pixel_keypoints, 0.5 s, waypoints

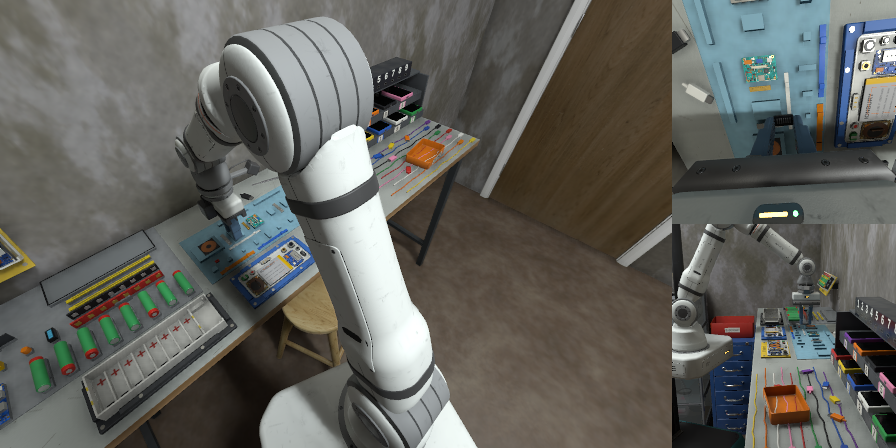R -249 15 688, 0 69 73, 71 51 -49, 24. Camera 557, 0 -68 -73

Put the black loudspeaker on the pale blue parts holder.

R383452551393500541401511548
